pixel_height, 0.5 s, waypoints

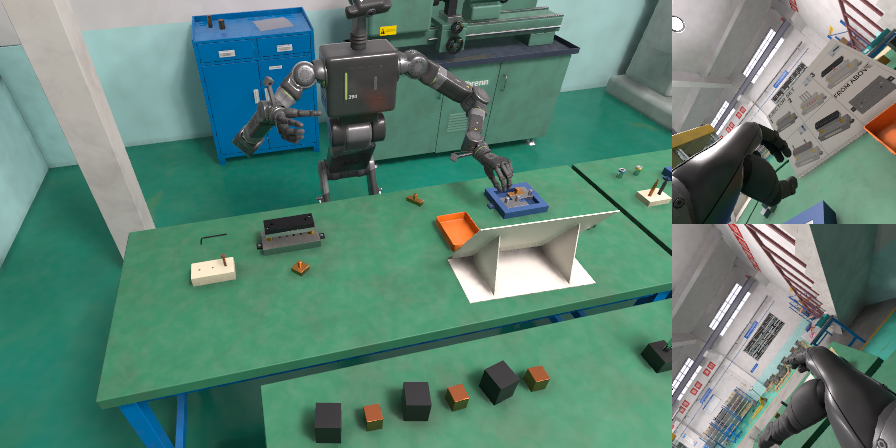R -91 604 1165, 92 -14 -37, -39 -11 -91, 96, tips 15 -12 123, 21 106 124, 4 106 125, -13 107 122, -28 104 102. L 578 954 1298, 37 71 -60, -18 69 70, 28, tips 15 -26 124, 23 -68 125, 6 -68 125, -10 -40 66, -21 -39 59. Base. Camera 1081, -1 65 76, 100 2 0

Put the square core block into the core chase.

R309119478r500500500 L502187125500500500501t500500500m500501500r499500500l500500500 B502491479
